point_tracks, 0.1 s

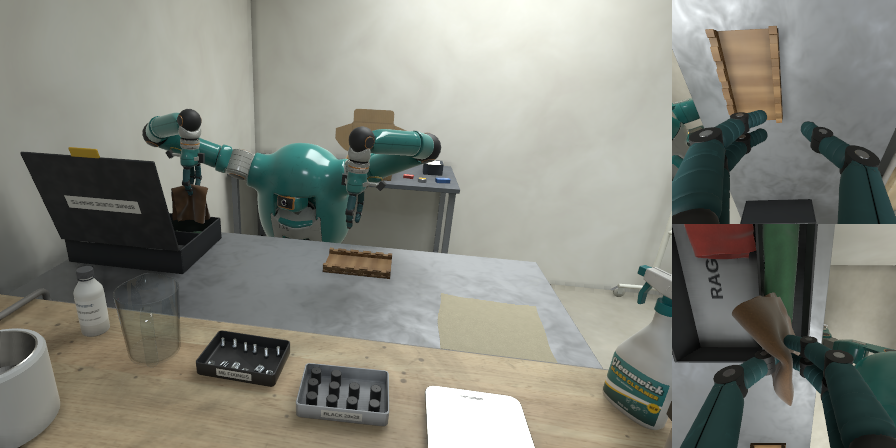R -490 -113 1461, -10 93 37, 10 -36 93, 0, tips 0 -7 146, 12 8 147, -12 7 147. L 46 -12 1261, -10 93 37, -25 33 -91, 37, tips 0 28 145, 12 -27 147, -12 -26 147. Base. Camera 621, 3 -93 -36
0: (189.4, 154.6, 1.417)
1: (189.0, 190.4, 1.452)
2: (191.4, 188.7, 1.470)
3: (0.000, -0.007, 0.146)
4: (0.012, 0.008, 0.147)
5: (-0.012, 0.007, 0.147)
10: (355.8, 179.4, 1.217)
11: (348.7, 222.2, 1.236)
12: (352.9, 215.9, 1.287)
13: (0.000, 0.028, 0.145)
14: (0.012, -0.027, 0.147)
15: (-0.012, -0.026, 0.147)
base: (0.000, 0.000, 0.000)

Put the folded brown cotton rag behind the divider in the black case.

0: (188.4, 157.0, 1.425)
1: (187.6, 192.4, 1.460)
2: (190.4, 190.8, 1.478)
3: (0.000, 0.005, 0.140)
4: (0.012, -0.002, 0.143)
5: (-0.012, -0.003, 0.143)
10: (355.8, 179.4, 1.218)
11: (349.5, 222.3, 1.235)
12: (352.2, 215.8, 1.288)
13: (0.000, 0.027, 0.145)
14: (0.012, -0.026, 0.146)
